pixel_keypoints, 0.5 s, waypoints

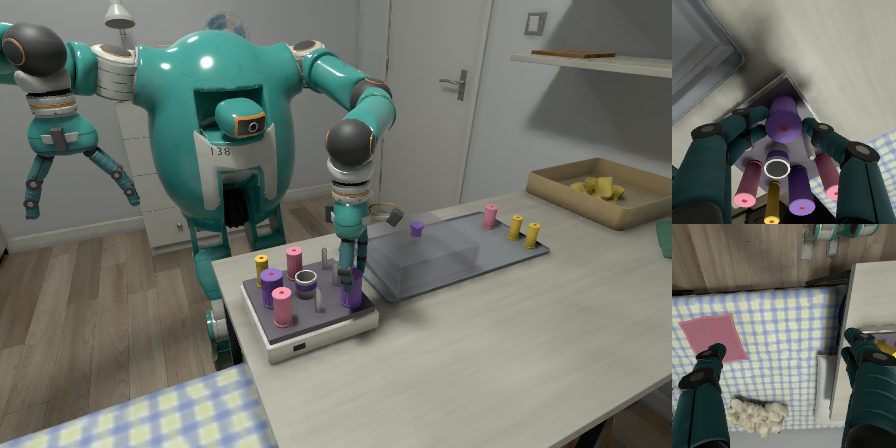R -421 -36 660, 0 89 46, 91 -19 38, 126, tips 0 -75 146, 12 74 147, -12 74 147. L 27 88 692, 2 89 45, -22 45 -87, 36, tips 0 28 145, 12 -25 146, -12 -26 146. Base. Camera 1310, 0 -89 -46

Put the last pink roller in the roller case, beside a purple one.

R227360500 L530422494526533491532507498t500499500i500498500m500499500 B500500500
